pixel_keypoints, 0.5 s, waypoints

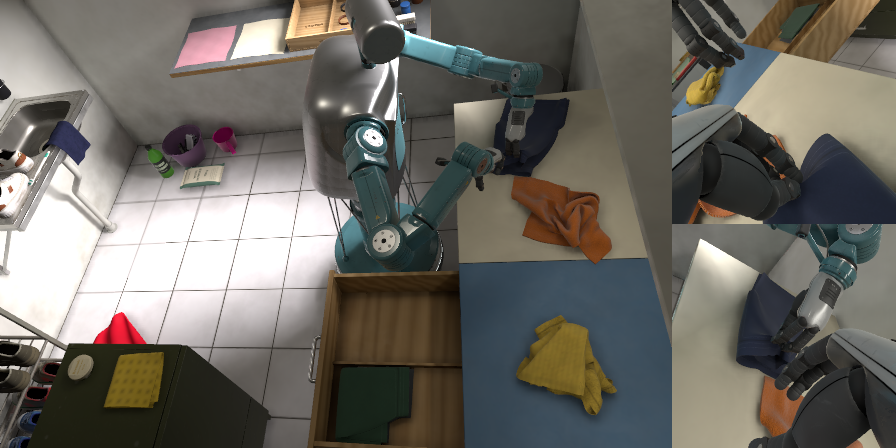R 415 -125 1423, 24 56 79, 61 -73 33, 51, tips 15 14 125, 21 79 125, 4 80 125. L 529 -221 1555, 23 56 80, 29 -82 49, 0, tips 14 -47 122, 22 -55 125, 3 -54 124. Base. Camera 2121, -24 -56 -79

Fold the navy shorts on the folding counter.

R649386500644442501655419499t500501500i500500500 L676350505675389505674396505t506468481i497524487m502512494
